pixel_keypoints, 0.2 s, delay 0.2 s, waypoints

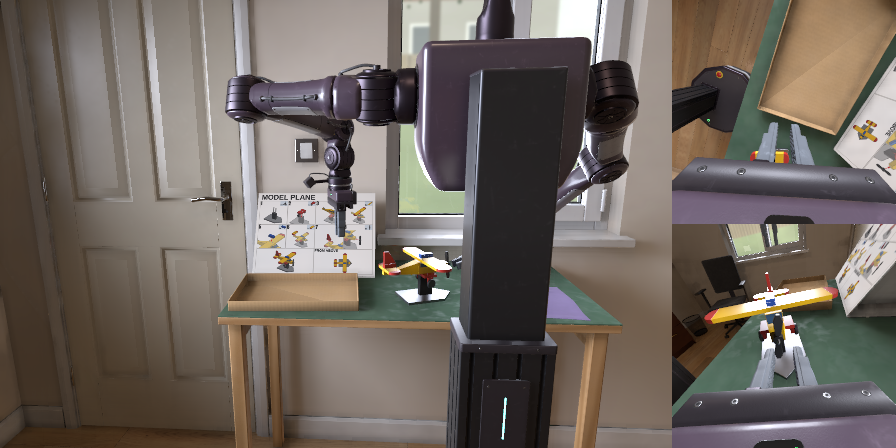R 370 121 1409, -93 35 -13, -19 -13 97, 24. L 12 21 1307, 1 98 21, -23 -20 95, 16. Base. Camera 514, -1 -98 -21

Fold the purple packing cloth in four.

R664531477624546504625550509 L516445517515505517517509517 B500500500
